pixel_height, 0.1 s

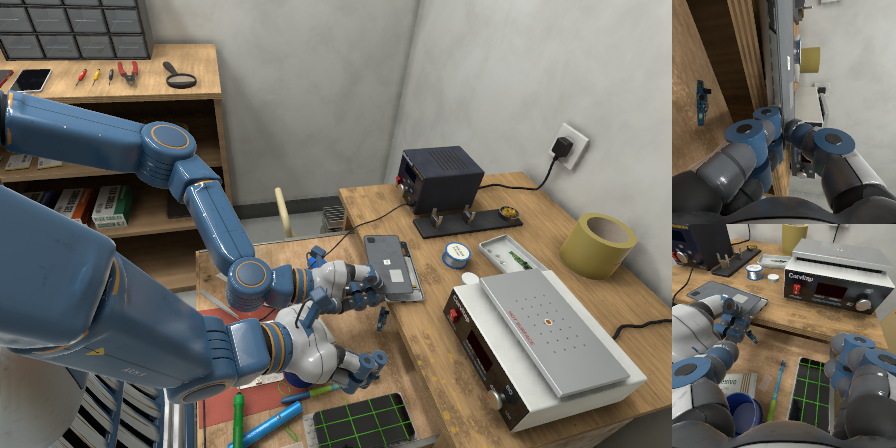R 58 482 310, 79 42 44, 49 0 -87, 85, tips 0 -55 116, 15 53 117, -16 53 117. L 110 539 447, 97 18 18, 17 -98 3, 0, tips 0 11 115, 15 -8 120, -15 -7 119. Camera 660, 6 66 75, 100 -8 0

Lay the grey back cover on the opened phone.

R347334179500500500501t500500500i500500500m500500500 L371290116t500492494i500507497m500506497
